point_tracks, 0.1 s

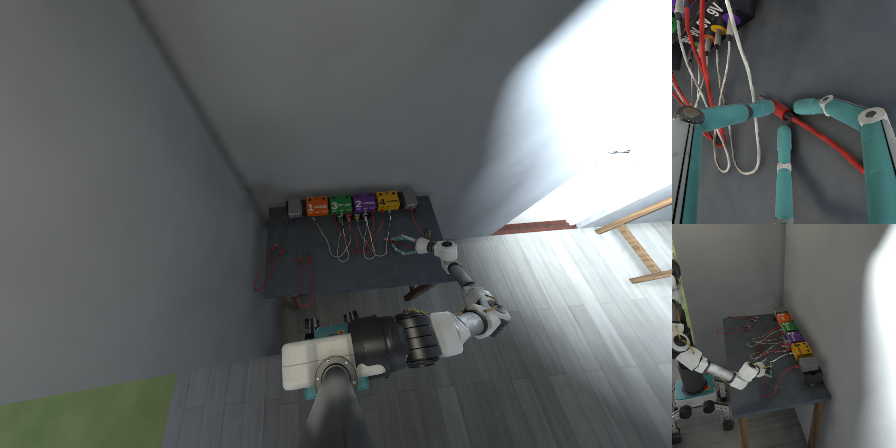R 331 96 1273, -68 -10 72, 50 66 56, 23, tips 0 -18 200, 16 9 200, -16 9 199. Base. Camera 1189, -1 -47 -88
0: (413.0, 243.4, 1.186)
1: (391.9, 237.5, 1.261)
2: (394.6, 242.2, 1.285)
3: (0.000, -0.018, 0.200)
4: (0.016, 0.009, 0.200)
5: (-0.016, 0.009, 0.199)
base: (0.000, 0.000, 0.000)

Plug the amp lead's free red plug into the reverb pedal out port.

0: (412.1, 243.9, 1.193)
1: (391.2, 238.0, 1.268)
2: (393.9, 242.7, 1.292)
4: (0.015, 0.009, 0.199)
5: (-0.016, 0.009, 0.200)
base: (0.000, 0.000, 0.001)
